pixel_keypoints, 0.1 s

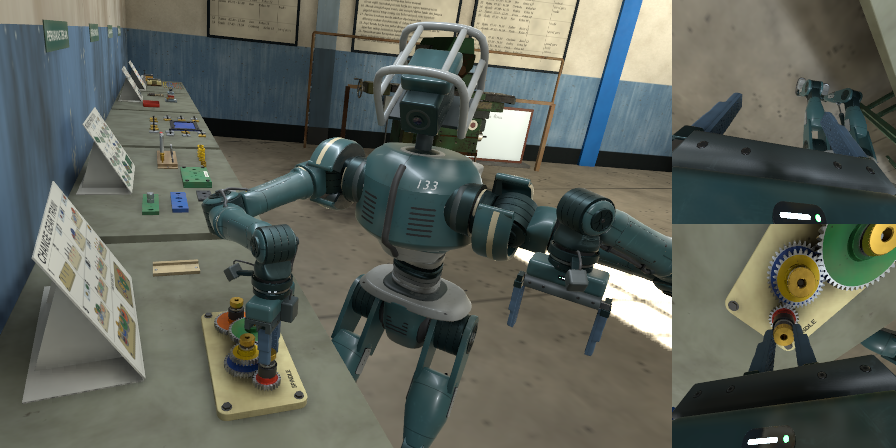R -121 228 858, -9 94 33, 27 -30 92, 25. L 350 176 784, -9 93 35, -83 -27 50, 110. Base. Camera 607, 10 -93 -34

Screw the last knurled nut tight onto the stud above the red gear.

R435598502424694510439682491 L731561500 B500500500
